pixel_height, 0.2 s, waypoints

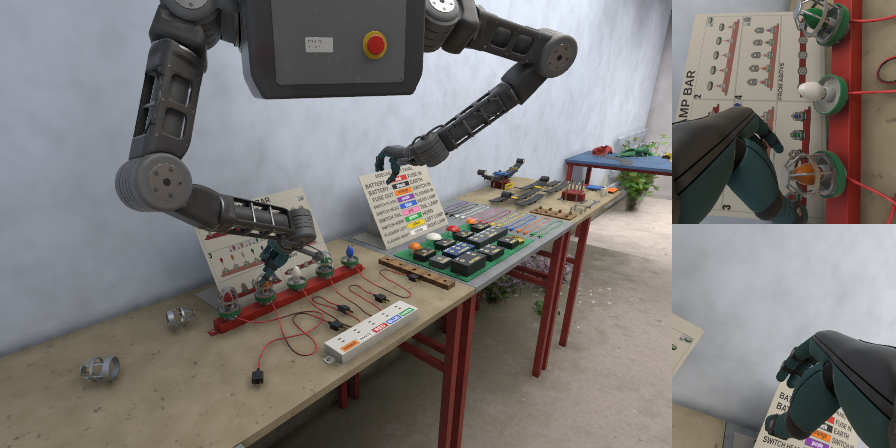R 148 261 1245, -27 82 51, -39 -58 72, 42, tips 15 18 124, 24 75 126, 6 75 125, -10 40 66. L -206 477 986, -60 80 -5, 6 -2 -100, 47, tips 15 -5 124, 15 -89 126, 6 -44 74, -10 -40 66. Base. Camera 588, -1 32 95, 100 2 0

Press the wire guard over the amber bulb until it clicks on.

R383173326500501500499t500500500r500501499 L262267126504492467499t500500500i501500500m500500500r500499499 B499499500
